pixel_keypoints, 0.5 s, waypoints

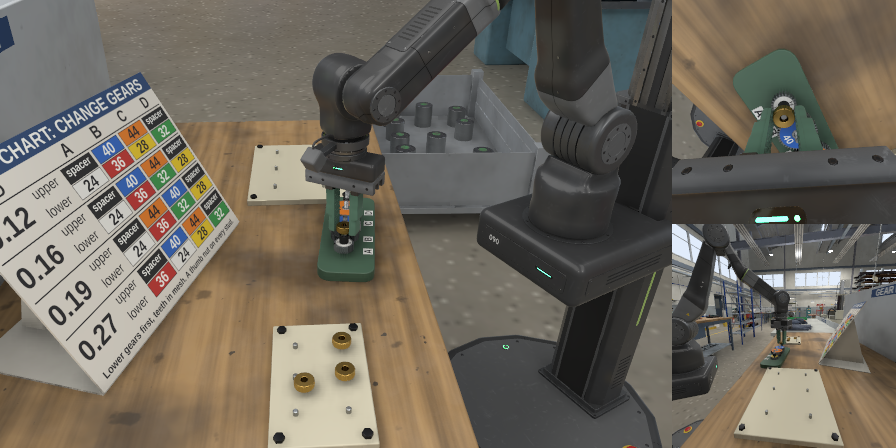R 13 0 915, 0 86 51, -90 -22 38, 24. Camera 529, 0 -86 -50

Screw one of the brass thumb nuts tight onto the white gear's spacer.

R508393500520509488496487511
